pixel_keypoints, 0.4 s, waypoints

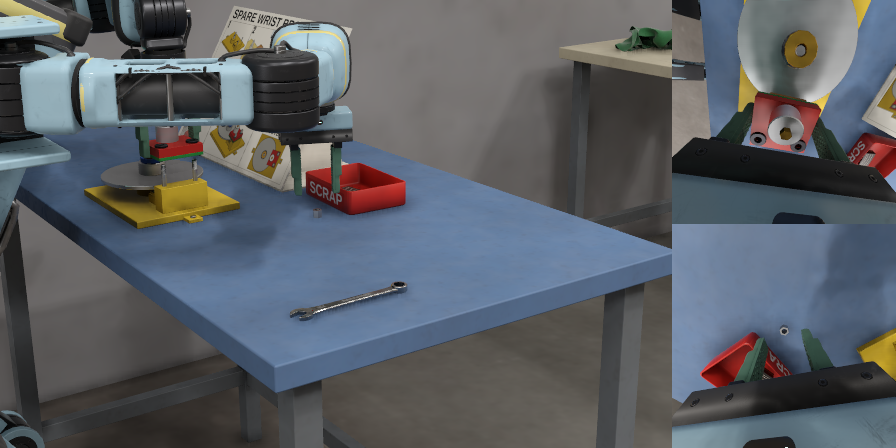R -30 -60 1744, 3 95 30, -99 7 -13, 48. L -266 -125 1776, 2 95 31, 84 -19 51, 76. Base. Camera 533, -2 -95 -31

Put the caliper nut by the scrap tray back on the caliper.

R478338501494447500466450503 L329271501358376499309388501 B500500500
